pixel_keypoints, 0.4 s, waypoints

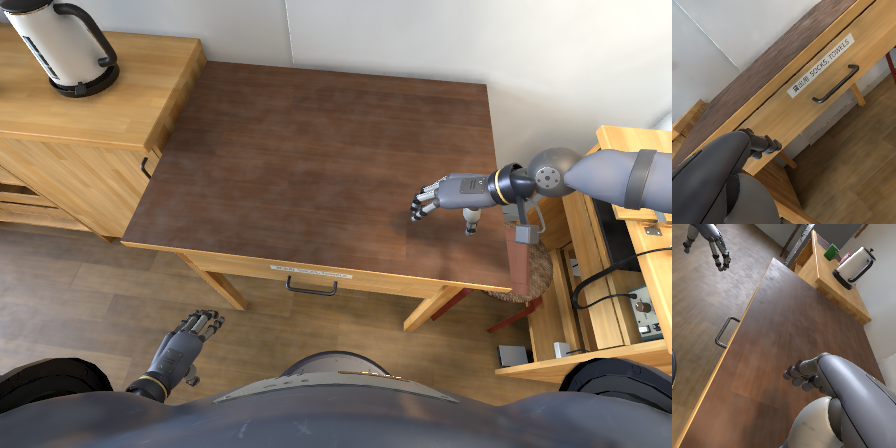R 214 -3 656, 0 47 88, -94 -30 16, 95, tips 15 -8 124, 21 102 125, 4 102 126, -12 102 122, -28 102 104. L -278 270 714, 7 25 97, -29 93 -22, 96, tips 15 20 119, 20 -110 122, 4 -115 121, -13 -115 117, -28 -111 98. Base. Head 0 62. Camera 1497, 0 -47 -88

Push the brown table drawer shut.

done
